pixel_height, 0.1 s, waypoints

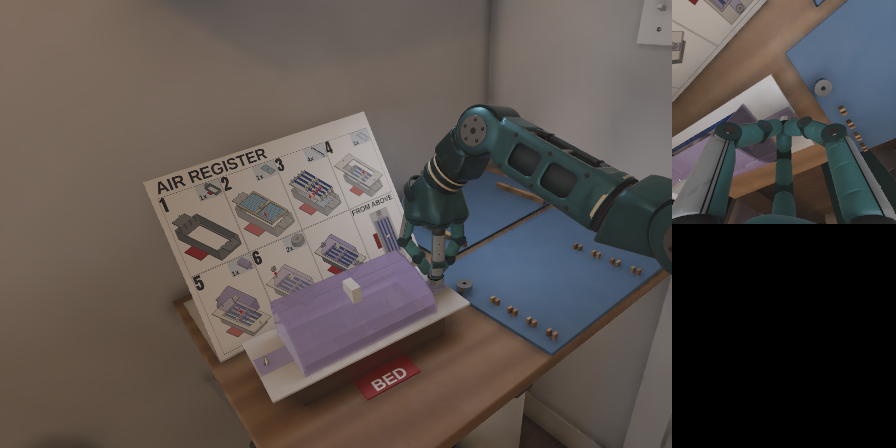R 101 444 607, -4 100 -3, 84 2 -54, 1, tips 0 -11 149, 8 4 148, -5 3 149. Base. Camera 525, -6 49 87, 99 12 0

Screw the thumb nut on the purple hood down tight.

R433266087502480500523t500523486i470483475m530483473 B500500500
